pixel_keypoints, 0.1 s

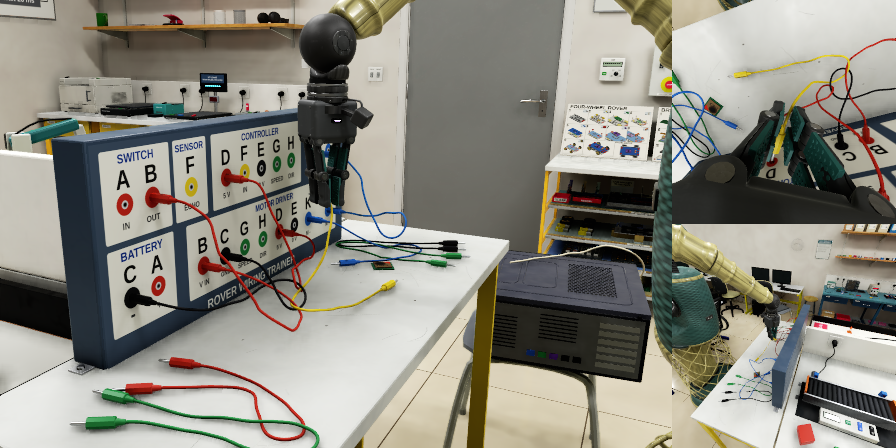R -15 -49 1000, -1 97 25, -86 12 -50, 11. Camera 1233, 1 -97 -25

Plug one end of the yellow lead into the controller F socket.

R478314480483429480474431481
